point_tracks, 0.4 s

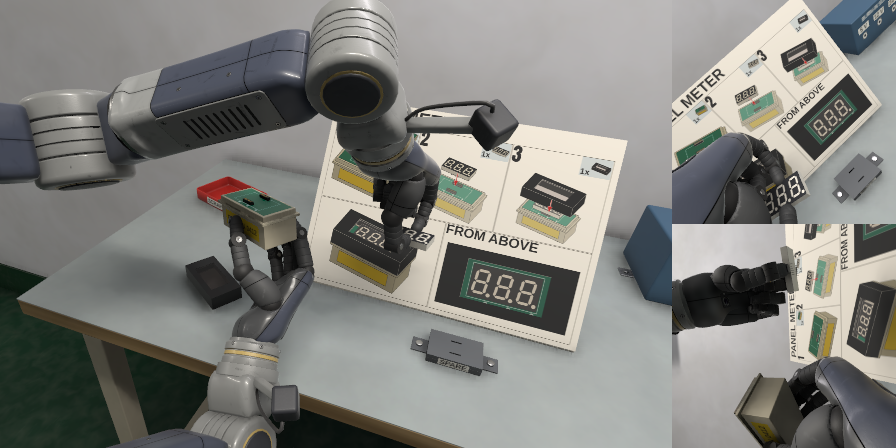R -90 -4 484, -38 -92 5, 74 -28 61, 36, tips 14 21 124, 21 72 125, 3 72 125, -13 72 121, -28 68 109. L 82 21 485, -1 88 48, -52 41 -75, 11, tips 18 -29 106, 18 -65 108, 6 -45 63, -10 -42 56, -22 -42 51. Base. Camera 442, 6 -85 -52
0: (296.4, 316.8, 0.478)
1: (235.6, 226.2, 0.467)
2: (277.0, 213.1, 0.501)
3: (0.014, 0.021, 0.124)
4: (0.021, 0.072, 0.125)
5: (0.003, 0.072, 0.125)
6: (-0.013, 0.072, 0.121)
7: (-0.028, 0.068, 0.109)
10: (417.0, 139.8, 0.427)
11: (400.9, 247.2, 0.473)
12: (411.5, 235.2, 0.496)
13: (0.018, -0.029, 0.106)
14: (0.018, -0.065, 0.108)
15: (0.006, -0.045, 0.063)
16: (-0.010, -0.042, 0.056)
17: (-0.022, -0.042, 0.051)
base: (0.000, 0.000, 0.000)

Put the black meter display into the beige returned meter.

0: (296.1, 316.3, 0.478)
1: (241.1, 223.8, 0.471)
2: (271.7, 214.2, 0.496)
3: (0.018, 0.064, 0.106)
4: (0.020, 0.047, 0.117)
5: (0.004, 0.058, 0.120)
6: (-0.012, 0.066, 0.120)
10: (339.3, 79.3, 0.416)
11: (332.3, 194.6, 0.462)
12: (343.5, 189.5, 0.476)
13: (0.018, -0.037, 0.103)
14: (0.020, -0.056, 0.104)
15: (0.006, -0.045, 0.062)
16: (-0.010, -0.042, 0.057)
17: (-0.021, -0.041, 0.052)
